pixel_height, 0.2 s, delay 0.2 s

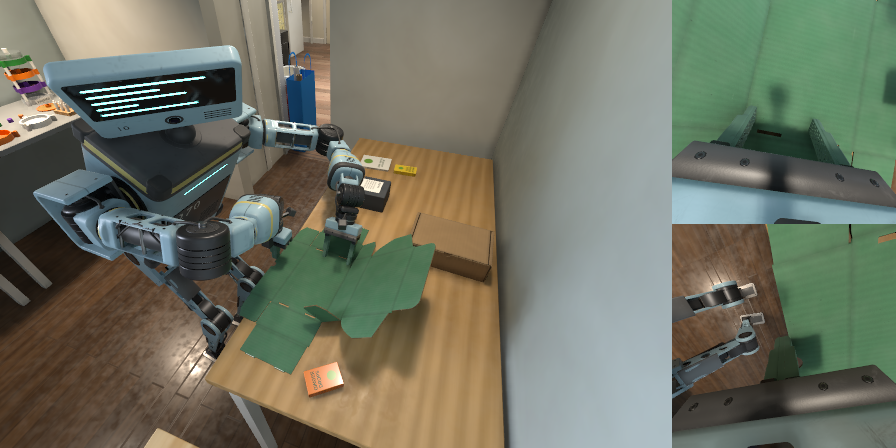R -196 770 700, -4 100 3, 91 4 -41, 0. L 8 762 684, -20 87 -44, -91 0 41, 74. Base. Camera 780, 0 67 74, 100 -1 0

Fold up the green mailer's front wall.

R277250032496500490500 L336260000501500498499 B500500500
